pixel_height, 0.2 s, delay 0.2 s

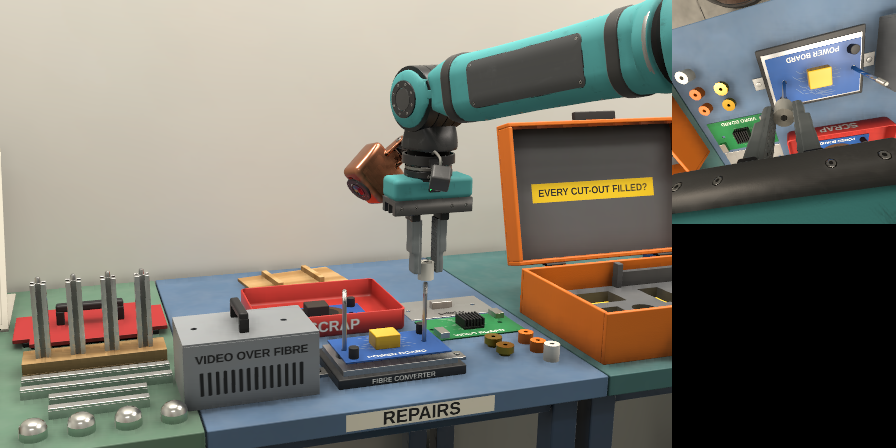R 122 311 1104, 0 100 0, -95 0 -30, 21. Camera 454, 0 23 97, 100 0 0

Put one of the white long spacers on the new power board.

R425269132500500500480
